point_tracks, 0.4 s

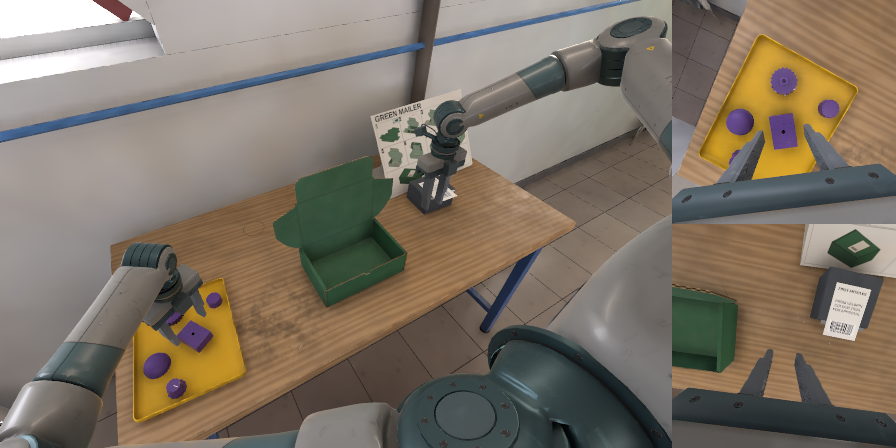R 284 -65 939, 4 71 70, 88 -35 32, 40. L -357 244 765, -8 67 73, 47 -63 62, 72. Base. Camera 762, -3 -72 -70
0: (438.8, 167.0, 0.855)
1: (422.9, 204.4, 0.930)
2: (438.9, 197.7, 0.949)
10: (172.1, 299.7, 0.676)
11: (201.1, 309.2, 0.793)
12: (171.9, 340.9, 0.736)
base: (0.000, 0.000, 0.000)

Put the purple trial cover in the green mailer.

0: (438.7, 167.0, 0.855)
1: (422.8, 204.4, 0.930)
2: (438.9, 197.7, 0.949)
10: (179.2, 310.4, 0.706)
11: (205.8, 317.8, 0.823)
12: (178.5, 349.2, 0.766)
base: (0.000, 0.000, -0.001)
